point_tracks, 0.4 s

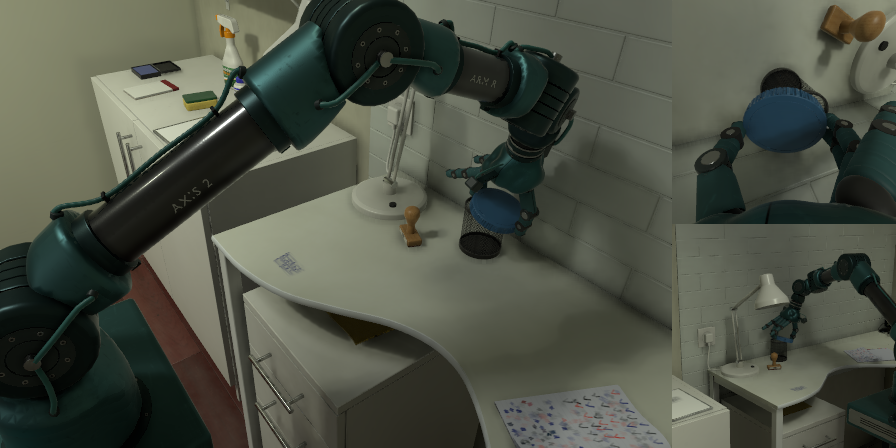R 301 -33 979, -1 59 81, -53 -69 50, 94, tips 0 -57 147, 35 104 127, 12 55 148, -12 56 148, -35 104 127. Camera 628, 0 -83 -56
0: (517.8, 160.1, 0.883)
1: (520.9, 226.6, 0.951)
2: (478.3, 184.9, 1.008)
3: (0.000, -0.057, 0.147)
4: (0.035, 0.104, 0.127)
5: (0.012, 0.055, 0.148)
6: (-0.012, 0.056, 0.148)
7: (-0.035, 0.104, 0.127)

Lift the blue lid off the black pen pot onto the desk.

0: (502.5, 149.0, 0.836)
1: (508.9, 218.7, 0.900)
2: (469.4, 183.6, 0.955)
3: (0.000, -0.048, 0.149)
4: (0.035, 0.105, 0.127)
5: (0.012, 0.048, 0.149)
6: (-0.012, 0.050, 0.148)
7: (-0.035, 0.105, 0.127)
